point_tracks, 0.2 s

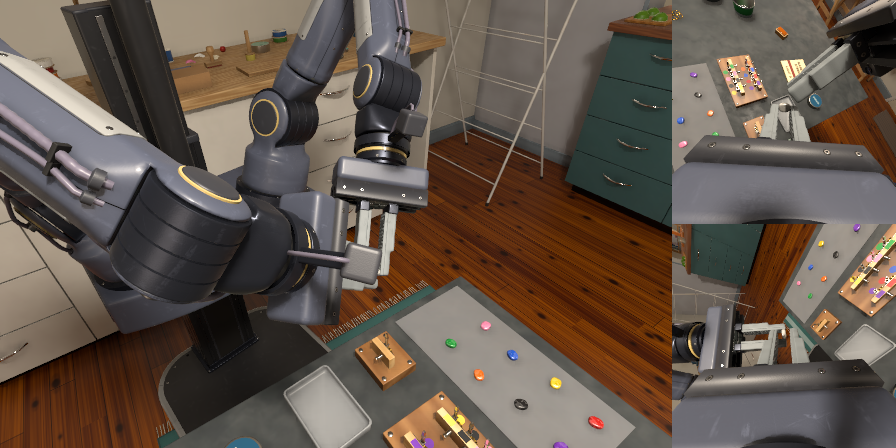R 32 50 433, 58 19 79, -9 98 -17, 17. L 43 48 473, -10 98 -18, -98 -13 -15, 15. Camera 527, -6 -80 -60
0: (290.2, 254.1, 0.338)
1: (365.8, 252.0, 0.436)
2: (363.1, 285.9, 0.430)
10: (379.3, 166.7, 0.494)
11: (356.5, 261.7, 0.471)
12: (385.3, 265.1, 0.476)

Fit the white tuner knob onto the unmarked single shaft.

0: (297.4, 253.7, 0.346)
1: (369.6, 252.6, 0.445)
2: (366.9, 285.8, 0.438)
10: (379.3, 166.7, 0.494)
11: (362.9, 262.4, 0.472)
12: (379.2, 264.4, 0.475)
